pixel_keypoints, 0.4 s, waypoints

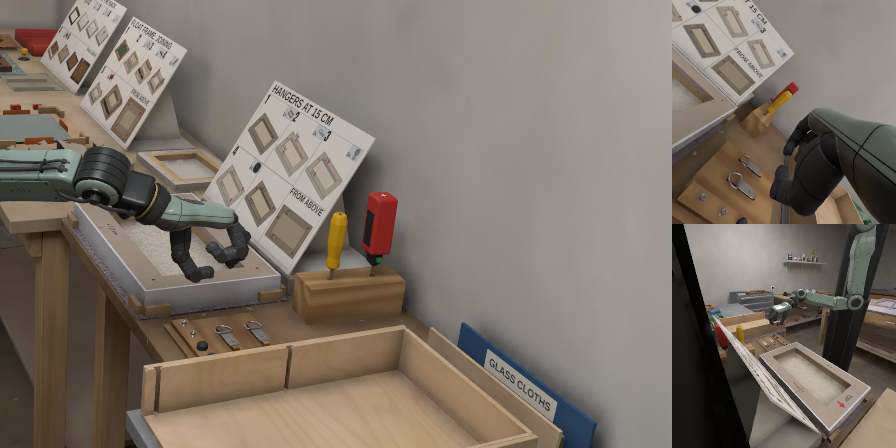R -182 80 1569, 28 89 37, 84 -41 36, 9, tips 23 37 129, 24 77 131, 8 52 89, -14 49 80. Camera 783, 12 -93 -36

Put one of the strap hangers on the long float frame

R400547523386649521404644524t500500500i500500500m500500500r500500500
